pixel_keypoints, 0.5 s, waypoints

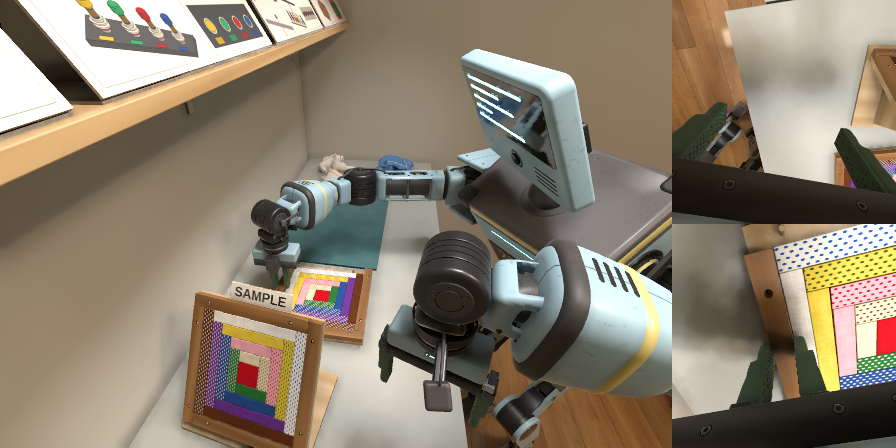R -146 157 908, 3 84 55, 98 7 -17, 21. L 124 225 453, 3 83 55, -86 -26 44, 110. Base. Camera 666, -3 -84 -55

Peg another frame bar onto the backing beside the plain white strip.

R439535500440586501451589503 L603661500 B500500500
